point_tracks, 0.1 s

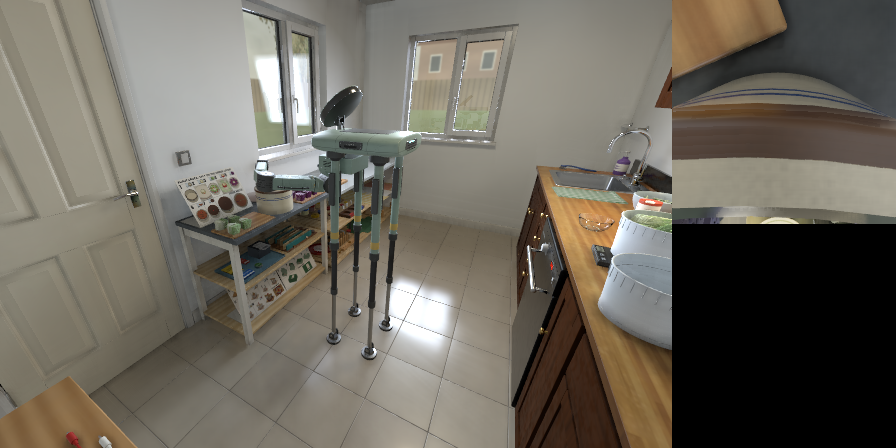R -482 -147 1873, -6 93 36, -62 -32 72, 52. Base. Camera 1467, -1 -91 -41
0: (262.3, 183.3, 1.830)
1: (265.2, 202.4, 1.847)
2: (260.6, 199.6, 1.898)
base: (0.000, 0.000, 0.000)

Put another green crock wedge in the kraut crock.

0: (262.3, 183.5, 1.830)
1: (265.6, 202.7, 1.844)
2: (260.3, 199.5, 1.903)
